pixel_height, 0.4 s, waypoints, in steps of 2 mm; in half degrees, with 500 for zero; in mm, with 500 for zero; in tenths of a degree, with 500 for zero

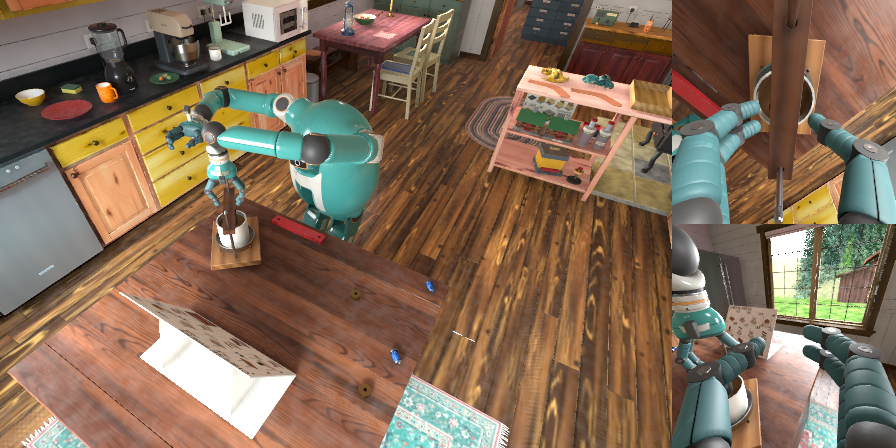R -505 651 1096, -5 -1 -100, -100 -3 5, 40, tips 0 -29 146, 12 28 147, -12 28 147. L -336 776 954, 2 99 -11, -98 0 -22, 51, tips 0 34 145, 12 -33 147, -12 -33 146. Base. Camera 1898, 2 67 74, 100 -3 0

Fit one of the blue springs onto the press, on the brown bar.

R179143623500500500501t500500500i500500500m500500500 L237194588495456504501t500500500i500500500m500500501 B500500500
